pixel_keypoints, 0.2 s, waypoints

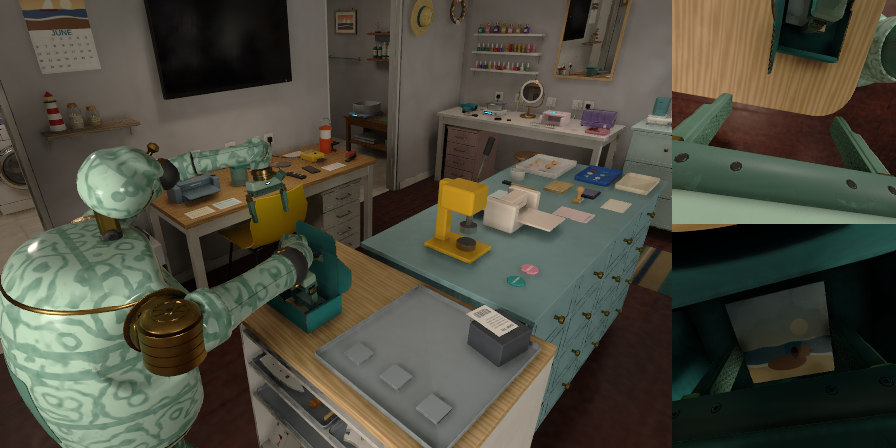R -100 244 1360, 13 84 53, 68 31 -66, 94. L -216 -35 1402, 16 93 32, -75 32 -58, 110. Base. Camera 844, -3 -90 -44

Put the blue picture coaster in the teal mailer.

R462569501456599504481625497 L427431500418492500450474500 B500500500
